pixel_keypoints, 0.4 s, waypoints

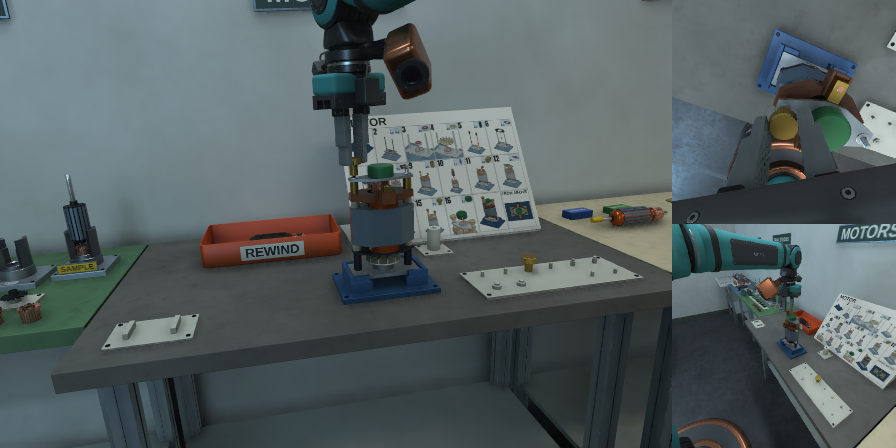R 27 -104 681, 6 96 28, 71 -23 66, 23. Base. Camera 313, -6 -96 -28

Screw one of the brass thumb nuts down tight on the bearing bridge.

R512277500507403489522395512 B500500500
